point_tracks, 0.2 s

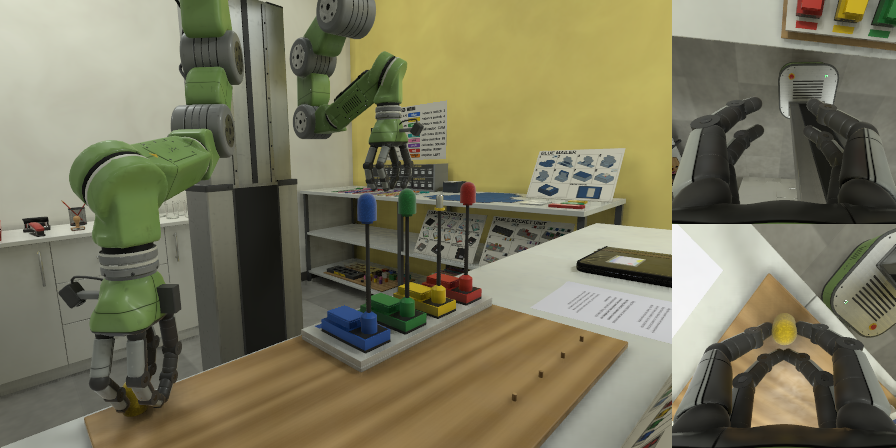R -230 203 471, 3 99 16, 11 -16 98, 21, tips 18 -18 146, 18 19 146, -18 4 147, -18 -6 147. L 126 -95 928, 3 99 17, -72 14 -68, 49, tips 18 33 147, 18 -32 147, -18 -32 147, -18 32 147. Base. Camera 1057, -3 -99 -17
0: (133.4, 296.2, 0.452)
1: (134.5, 401.5, 0.451)
2: (154.3, 381.7, 0.491)
3: (0.018, -0.018, 0.146)
4: (0.018, 0.019, 0.146)
5: (-0.018, 0.004, 0.147)
6: (-0.018, -0.006, 0.147)
10: (387.4, 131.6, 0.908)
11: (378.7, 184.3, 0.905)
12: (396.9, 182.2, 0.952)
13: (0.018, 0.033, 0.147)
14: (0.018, -0.032, 0.147)
15: (-0.018, -0.032, 0.147)
16: (-0.018, 0.032, 0.147)
base: (0.000, 0.000, 0.000)

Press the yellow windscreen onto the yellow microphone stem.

0: (133.1, 281.8, 0.449)
1: (138.2, 384.0, 0.455)
2: (150.8, 372.1, 0.480)
3: (0.018, -0.001, 0.138)
4: (0.018, -0.006, 0.134)
5: (-0.018, -0.023, 0.130)
6: (-0.018, 0.022, 0.130)
10: (387.5, 131.6, 0.908)
11: (378.7, 184.3, 0.904)
12: (396.9, 182.2, 0.952)
